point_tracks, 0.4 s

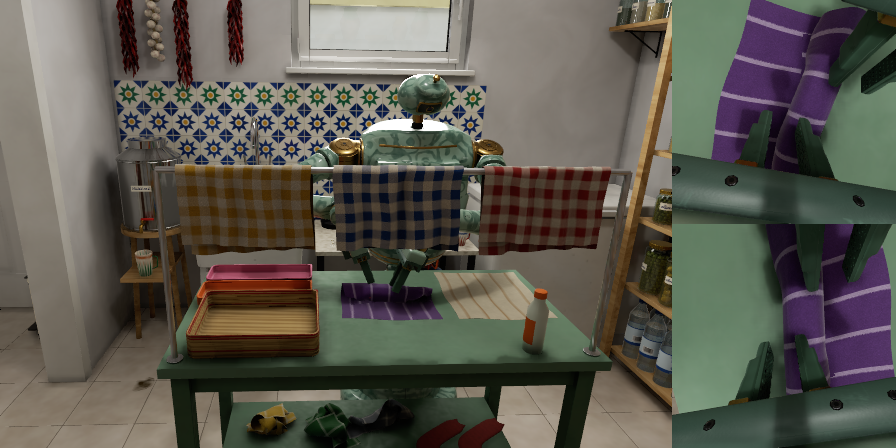R 94 148 1314, 35 89 30, 5 31 -95, 25. L 161 165 1262, -38 89 26, -5 -31 95, 26. Base. Camera 596, 2 -95 -30
0: (354.0, 238.1, 1.277)
1: (367.4, 272.3, 1.335)
2: (369.3, 278.9, 1.292)
10: (413.4, 245.3, 1.230)
11: (393.1, 280.5, 1.284)
12: (396.0, 287.8, 1.240)
base: (0.000, 0.000, 0.000)

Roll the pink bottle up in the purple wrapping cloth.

0: (353.9, 238.8, 1.279)
1: (367.3, 272.9, 1.337)
2: (369.1, 279.5, 1.294)
10: (413.7, 241.0, 1.226)
11: (393.4, 276.6, 1.280)
12: (396.3, 283.7, 1.236)
